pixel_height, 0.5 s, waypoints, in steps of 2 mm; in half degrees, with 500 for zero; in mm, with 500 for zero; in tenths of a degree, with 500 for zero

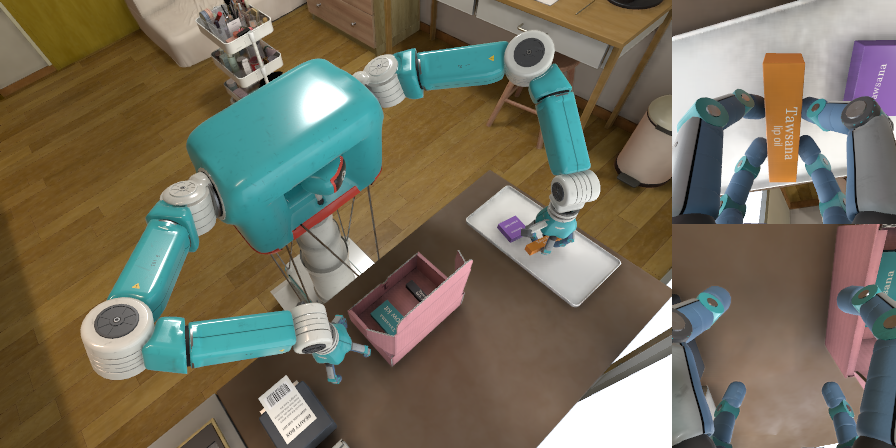R -115 867 252, 12 99 10, 98 -10 -15, 95, tips 0 -55 123, 54 0 123, 0 54 123, -54 0 123. L 397 930 522, 0 100 0, -93 0 36, 33, tips 0 22 123, 23 0 123, 0 -24 123, -21 0 124. Base. Camera 1739, -12 82 55, 99 14 0

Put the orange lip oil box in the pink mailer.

R340350436500500500501t500500500i500500500m500500500r500500500 L511229427500550500485t500497499i495500499m500505499r506500498
